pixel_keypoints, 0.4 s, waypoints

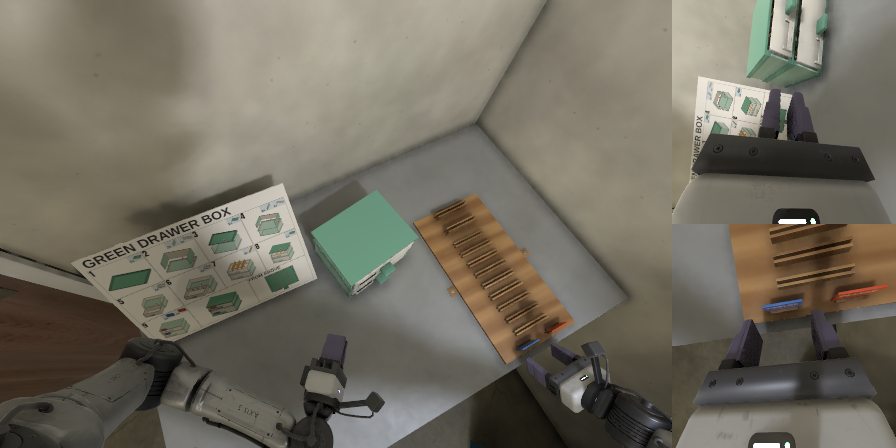R 476 308 698, -29 -24 92, 90 -40 18, 62. L 1 247 635, 24 -74 62, 19 67 72, 13. Base. Head 17 66. Camera 816, 0 -41 -91

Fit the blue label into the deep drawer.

R749746542684701536708679534 L484772500 B500500500
